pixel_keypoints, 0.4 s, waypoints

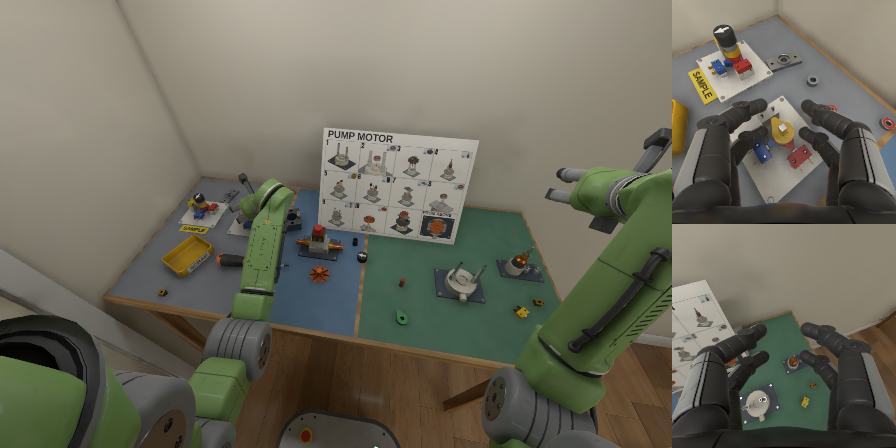R 443 -55 463, 41 -14 90, 86 38 -33, 37, tips 18 -26 147, 18 26 147, -18 27 147, -18 -27 147. L -273 -52 804, -52 1 85, 73 -51 46, 37, tips 18 26 147, 18 -27 147, -18 -27 147, -18 27 147. Base. Camera 625, 0 -67 -74

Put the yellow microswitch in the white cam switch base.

R799530612723505589749508622t500500500i500500500m500501500r500500500 L409433293421431334396441339t500500500i500500500m500500500r500501500 B500500500
